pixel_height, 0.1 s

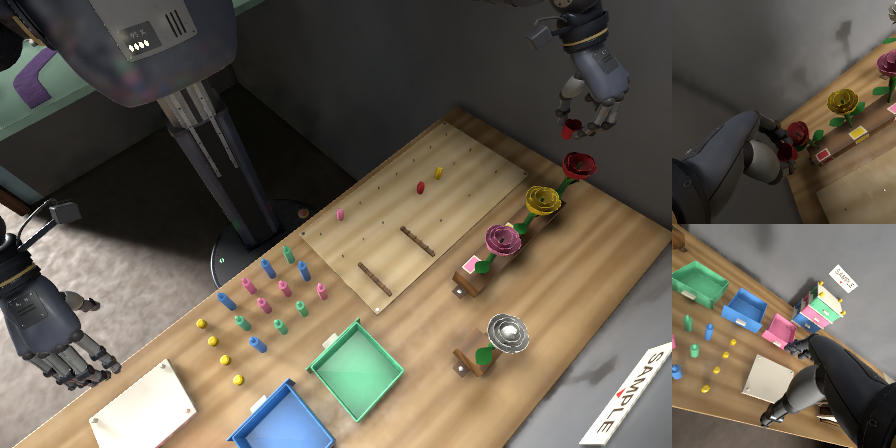R -418 528 138, 0 100 0, 54 0 -84, 96, tips 15 -12 123, 21 106 124, 4 106 125, -13 107 122, -28 104 102. L 385 508 492, -1 100 -1, -61 0 79, 21, tips 15 -28 124, 24 -63 126, 6 -65 125, -10 -43 56, -22 -42 51. Base. Camera 742, -8 85 52, 100 10 0

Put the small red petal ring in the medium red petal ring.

R100335214 L579124235500500499485t501490497i499506498m500505498r500500500l501501501 B500500500
